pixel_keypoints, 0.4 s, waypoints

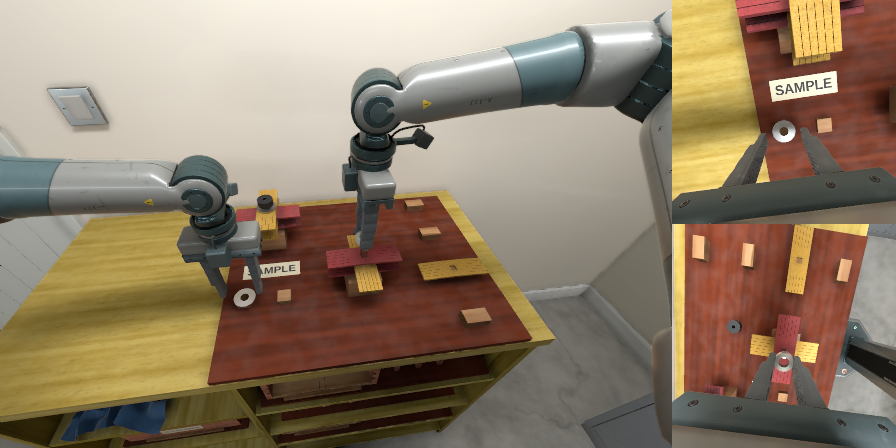R 57 23 551, 0 74 68, 13 67 -73, 31. L -200 135 579, 0 74 67, 99 -9 10, 62. Base. Camera 558, 0 -74 -67

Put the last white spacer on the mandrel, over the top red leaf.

R533446507526508501530532509 L390536500424591500385597500 B500500500
